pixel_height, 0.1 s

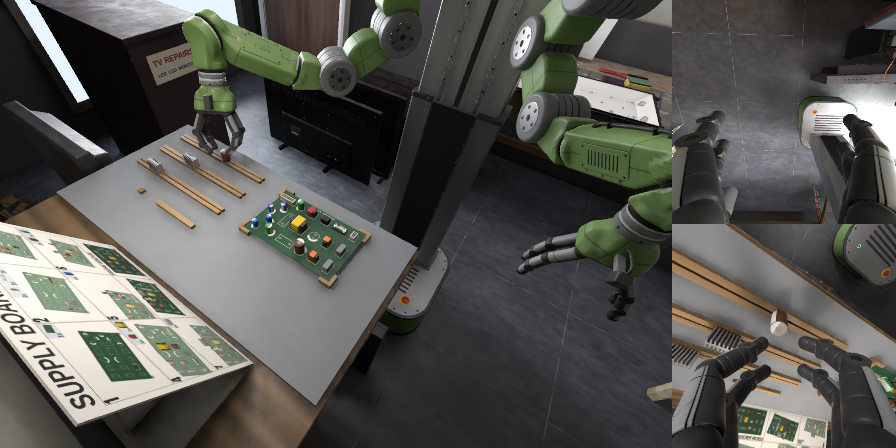R -270 499 670, -1 95 -31, 100 0 -4, 32, tips 19 -24 146, 18 24 146, -18 24 146, -18 -23 146. L 437 461 274, 0 100 0, -82 0 57, 126, tips 18 74 147, 18 -74 147, -18 -74 147, -18 74 147. Base. Camera 579, 4 76 65, 100 -5 0

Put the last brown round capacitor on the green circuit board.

R219145079501504500500i500501500m500500500r500500500 L568282118 B500500500
